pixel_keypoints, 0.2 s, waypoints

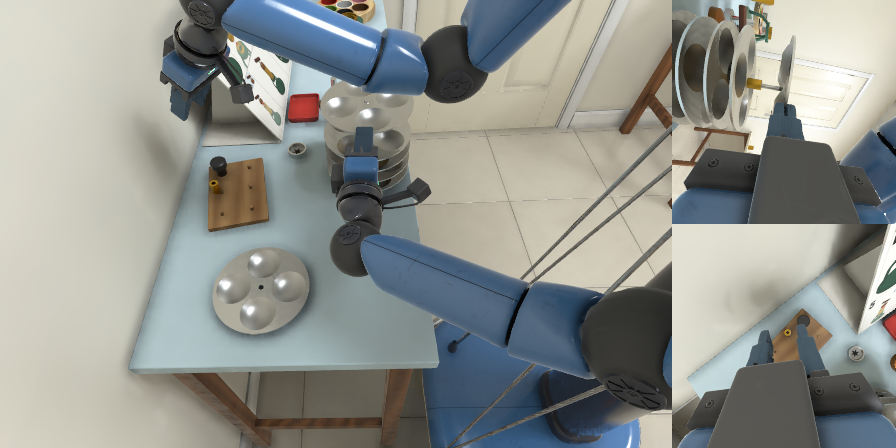R -247 -202 675, -43 34 84, 46 -72 52, 33. L 47 -146 677, 8 -81 58, -7 -59 -81, 2. Base. Camera 1442, -6 -61 -79

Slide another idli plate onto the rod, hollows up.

R368270539346352531365325531 L524466532527381534527393527 B500500500
